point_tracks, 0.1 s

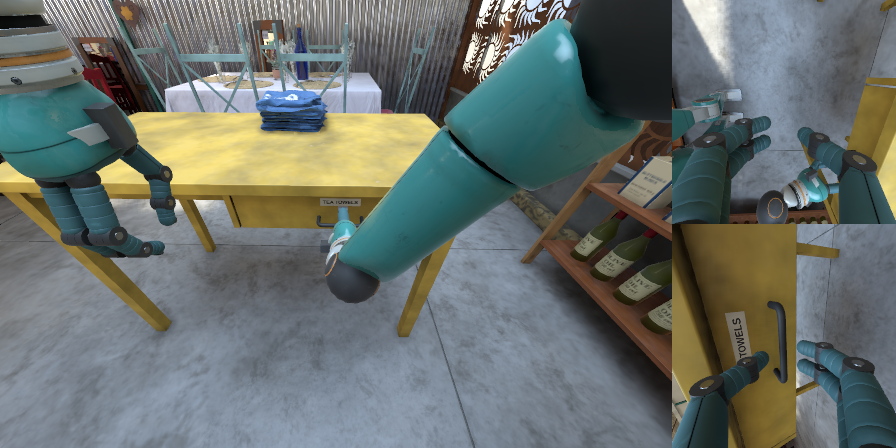R 13 12 528, -4 -24 97, 0 97 24, 30, tips 0 -25 146, 12 22 146, -12 22 147. L -211 5 259, -1 71 70, 0 -70 71, 29, tips 0 24 146, 12 -22 147, -12 -22 147. Base. Head 0 40. Camera 1049, 0 -77 -64
0: (344.7, 245.4, 0.411)
1: (340.6, 217.7, 0.522)
2: (340.5, 238.3, 0.534)
3: (0.000, -0.025, 0.146)
4: (0.012, 0.022, 0.146)
5: (-0.012, 0.022, 0.147)
10: (65.4, 120.8, 0.175)
11: (164.0, 213.4, 0.277)
12: (139.4, 243.9, 0.242)
13: (0.000, 0.024, 0.146)
14: (0.012, -0.022, 0.147)
15: (-0.012, -0.022, 0.147)
base: (0.000, 0.000, 0.000)
head: (0.000, 0.698)

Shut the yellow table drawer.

0: (344.5, 247.9, 0.397)
1: (340.9, 219.9, 0.508)
2: (341.0, 240.1, 0.519)
3: (0.000, -0.023, 0.146)
4: (0.012, 0.023, 0.146)
10: (64.6, 119.9, 0.175)
11: (163.8, 212.9, 0.276)
12: (139.0, 243.5, 0.242)
14: (0.012, -0.023, 0.147)
head: (0.000, 0.695)
